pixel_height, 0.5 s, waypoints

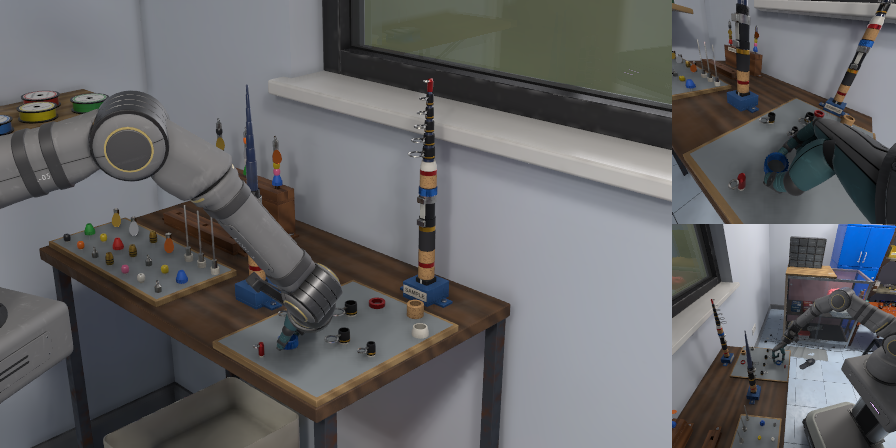R -82 711 1275, -46 84 28, 52 0 85, 15, tips 12 19 105, 13 58 106, 5 37 56. Base. Camera 748, -1 38 92, 100 2 0

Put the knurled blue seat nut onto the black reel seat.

R280259150500500500485t501507499i501491498m500500500 B500500500
